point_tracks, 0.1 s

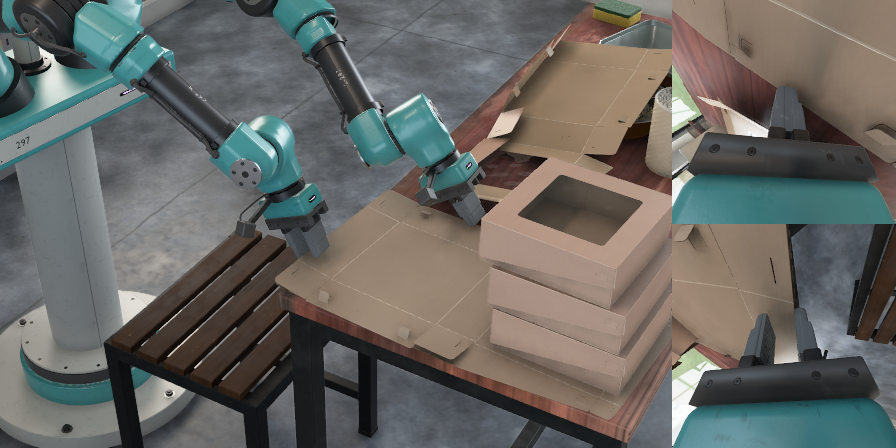R -41 37 1823, 38 86 35, -75 7 65, 26. L 238 -16 1902, 54 81 23, -66 23 72, 0. Camera 1835, -2 -82 -57
0: (281.0, 182.4, 1.781)
1: (320.5, 244.7, 1.807)
2: (299.8, 246.3, 1.838)
10: (437.0, 156.1, 1.874)
11: (468.5, 214.9, 1.909)
12: (477.1, 212.2, 1.895)

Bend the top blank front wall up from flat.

0: (283.3, 182.1, 1.775)
1: (322.0, 244.6, 1.805)
2: (301.0, 246.0, 1.834)
10: (437.1, 157.6, 1.875)
11: (468.4, 216.4, 1.911)
12: (477.0, 213.7, 1.896)
